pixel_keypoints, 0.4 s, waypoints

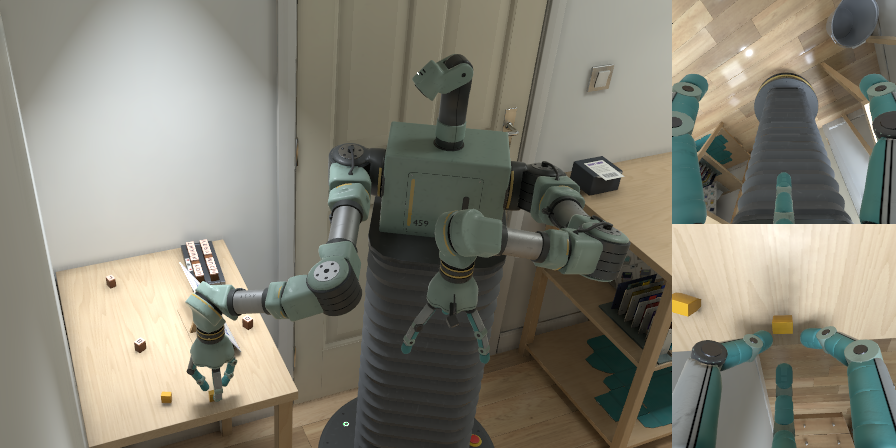R -271 365 1780, -3 84 54, 98 14 -16, 33, tips 0 -21 147, 23 13 147, -23 13 147. L 206 211 1494, -4 83 56, -92 18 -33, 142, tips 0 82 147, 71 -41 147, -71 -41 147. Base. Camera 1361, 4 -83 -56

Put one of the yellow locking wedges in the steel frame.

R376693509366750508391756508t500495500i500500500m500500500 L616592500 B500500500
